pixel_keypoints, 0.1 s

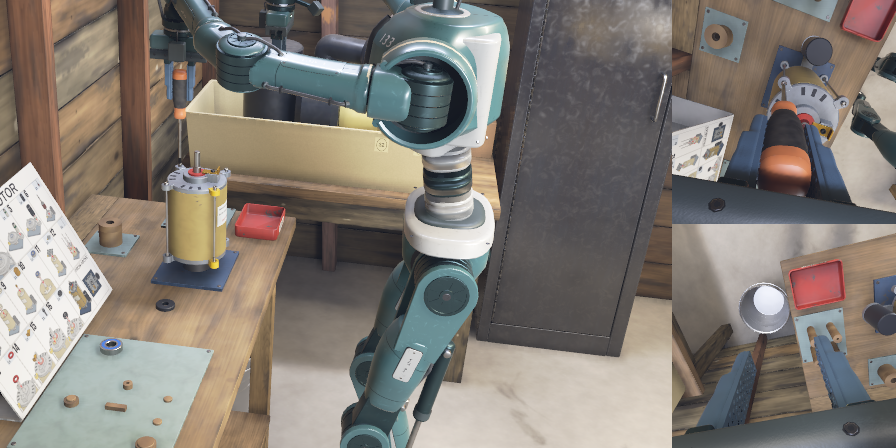R -130 -367 1975, -6 89 45, -10 44 -89, 50. L -315 -264 1760, -8 90 44, 100 8 2, 29. Base. Camera 921, 7 -90 -43

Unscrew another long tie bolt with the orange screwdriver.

R444178500 L344210498349299497339298499 B500500500
